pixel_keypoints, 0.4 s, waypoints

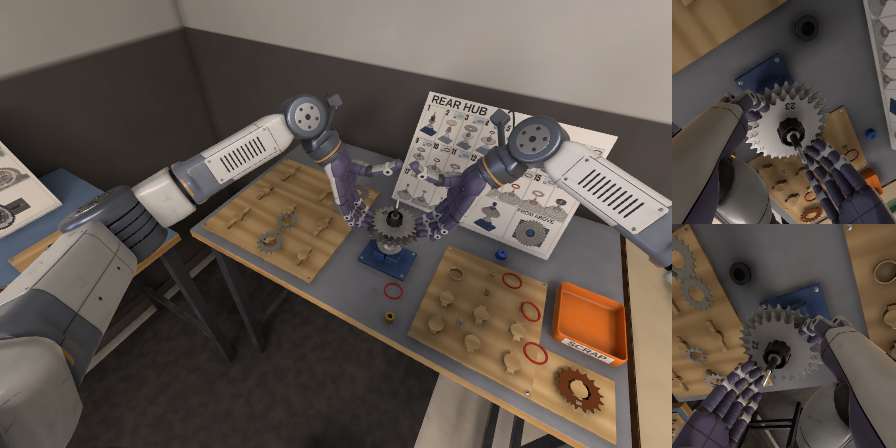R 145 -49 602, -97 11 23, 25 60 76, 96, tips 15 -36 107, 21 130 107, 4 131 107, -12 131 104, -30 124 84. L 103 -55 609, 91 40 -3, 21 -53 -82, 96, tips 15 36 107, 22 -130 107, 4 -130 109, -13 -131 105, -31 -125 84. Base. Head 13 45. Camera 597, 0 -70 -71

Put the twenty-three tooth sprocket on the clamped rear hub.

R638449501570429496573488498t500500500i500498500m501491505r500500500l500501499 L497421502563428497544481498t500500500i500500500m502509504r500499500l500500500 B500500500
